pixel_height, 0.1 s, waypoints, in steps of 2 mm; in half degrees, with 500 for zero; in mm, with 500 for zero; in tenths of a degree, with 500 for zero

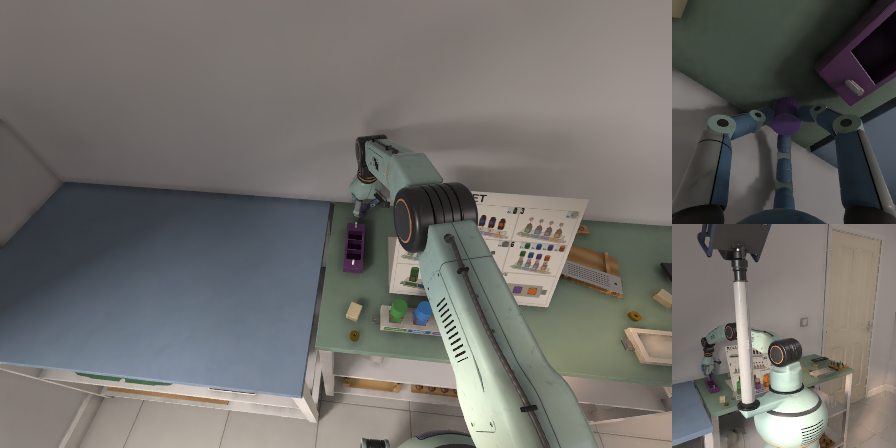R 85 723 645, -3 99 13, -100 -1 -9, 31, tips 0 -22 147, 22 13 147, -20 12 147. Base. Camera 1562, 0 78 62, 100 0 0

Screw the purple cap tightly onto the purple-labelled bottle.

R361204423500500500484t500507497i491495496m509495496 B500500500
